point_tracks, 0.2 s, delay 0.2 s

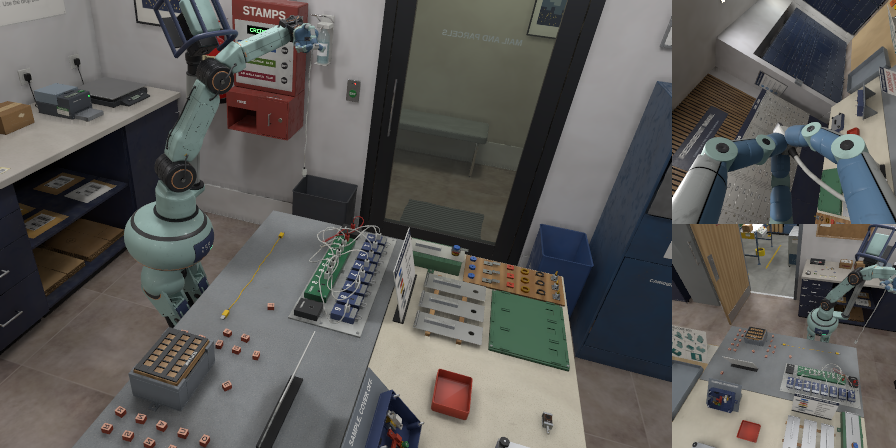R -71 -581 1641, 32 52 -79, -8 85 53, 5, tips 0 -6 142, 12 3 144, -13 3 145. Base. Camera 2023, 8 -85 -53
0: (303.5, 36.1, 1.736)
1: (313.5, 40.4, 1.635)
2: (313.1, 48.4, 1.648)
3: (0.000, -0.006, 0.142)
4: (0.012, 0.003, 0.144)
5: (-0.013, 0.003, 0.145)
base: (0.000, 0.000, 0.000)

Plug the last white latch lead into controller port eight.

0: (303.4, 36.0, 1.736)
1: (313.4, 38.9, 1.631)
2: (312.9, 49.8, 1.649)
3: (0.000, -0.004, 0.142)
4: (-0.021, -0.003, 0.121)
5: (0.020, -0.003, 0.122)
base: (-0.011, 0.037, 0.000)
